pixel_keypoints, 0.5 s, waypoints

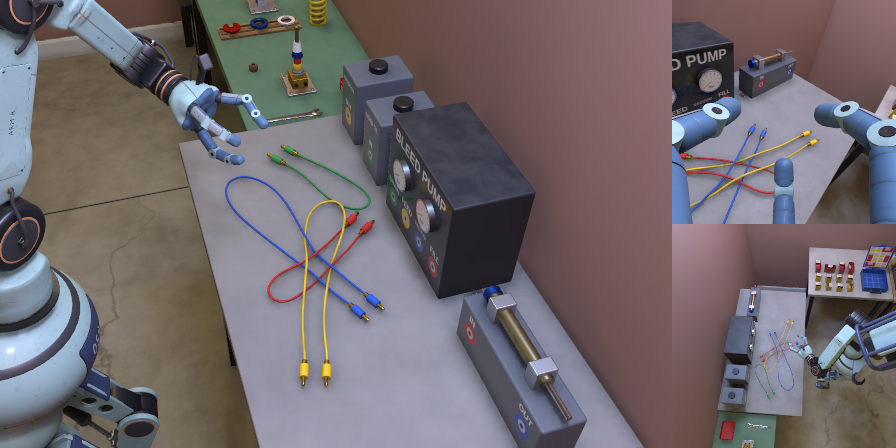R -161 -142 1246, 77 59 -22, -63 71 -31, 65, tips 0 -47 147, 32 18 147, -32 18 147. Base. Camera 1931, 1 -72 -70

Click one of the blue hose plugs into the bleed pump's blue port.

R379333508436387504416416523t500524500i485492500m515492500 B500500500
